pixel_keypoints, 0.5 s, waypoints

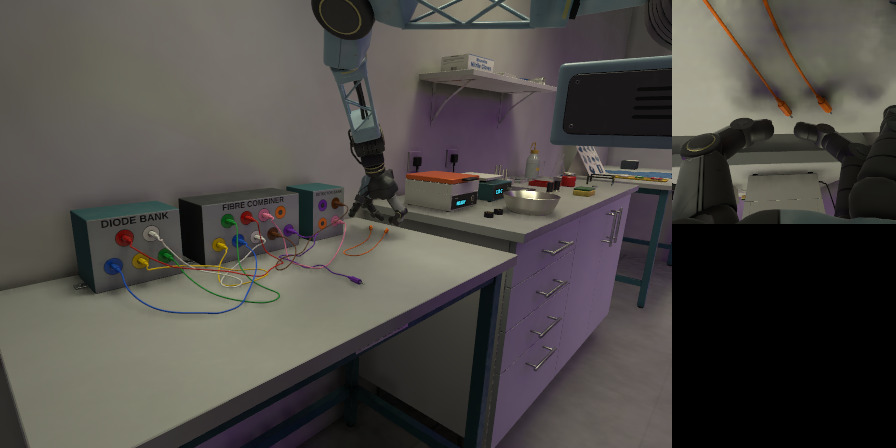R 161 -10 1275, 26 81 53, -68 -24 69, 24, tips 0 -25 158, 30 125 157, 0 22 160, -30 123 159. Camera 330, 2 -97 -24

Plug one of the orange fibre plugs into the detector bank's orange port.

R542454505555505503542498508t500500500i500501500m500500500r500502498
